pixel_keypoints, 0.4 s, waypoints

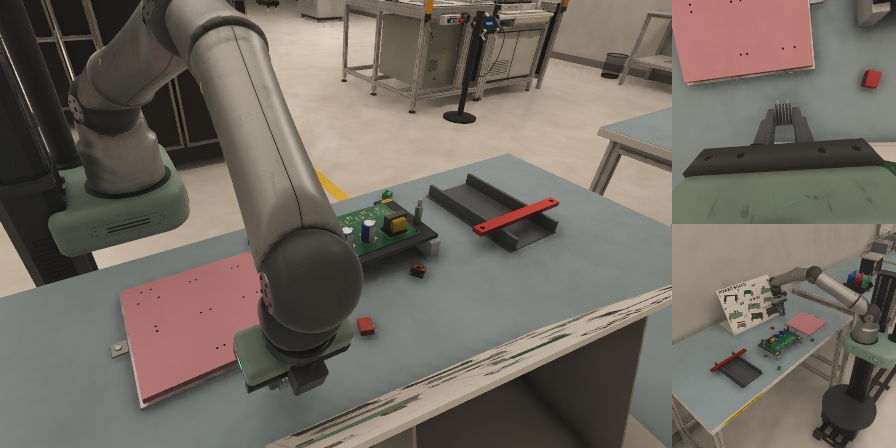R -60 177 471, -19 61 77, 88 -25 41, 23. Base. Camera 460, 2 -83 -56

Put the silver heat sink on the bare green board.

R464437705458569606483556598 B500500500
